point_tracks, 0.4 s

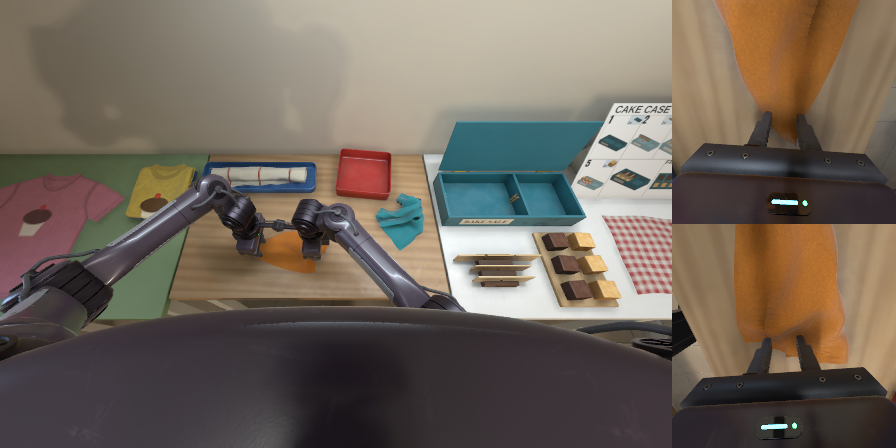R -62 81 787, 0 47 88, 2 -88 47, 35. L -231 71 793, -1 47 88, -7 88 -47, 35. Base. Head 0 62. Camera 756, 0 -47 -88
0: (311.2, 232.3, 0.681)
1: (313.9, 258.2, 0.774)
2: (315.0, 241.4, 0.800)
10: (247.8, 228.8, 0.687)
11: (257.3, 254.8, 0.780)
12: (261.1, 238.2, 0.805)
base: (0.000, 0.000, 0.000)
head: (0.000, 1.082)

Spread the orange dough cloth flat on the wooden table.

0: (311.9, 234.1, 0.689)
1: (314.5, 259.4, 0.782)
2: (315.6, 242.7, 0.808)
10: (248.8, 230.3, 0.695)
11: (258.1, 255.9, 0.788)
12: (261.8, 239.4, 0.814)
head: (-0.001, 1.081)
